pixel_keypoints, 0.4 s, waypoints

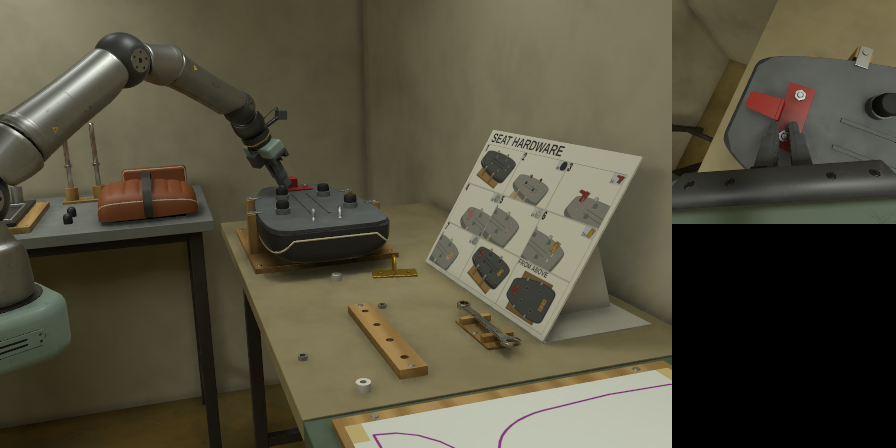R -131 -106 1634, 43 74 53, 65 15 -74, 12. Base. Camera 418, -4 -97 -25

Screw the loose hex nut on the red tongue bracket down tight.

R422378506443435505451438495 B500500500
